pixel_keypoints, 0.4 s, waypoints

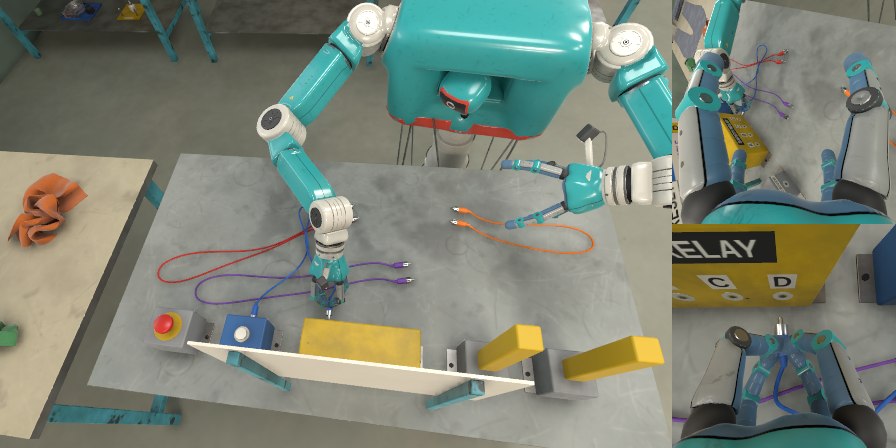R -16 179 831, -3 93 38, -60 -32 74, 6, tips 0 -6 116, 3 0 115, 0 13 120, -16 0 121. L 335 -56 674, -69 2 73, 44 -79 44, 126, tips 0 73 123, 73 0 123, 0 -73 123, -73 0 123. Base. Camera 860, -7 -48 -87

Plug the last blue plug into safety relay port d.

R495551498494627496489621491t500512491i481500484m500470475r533500473 L762444500 B500500500
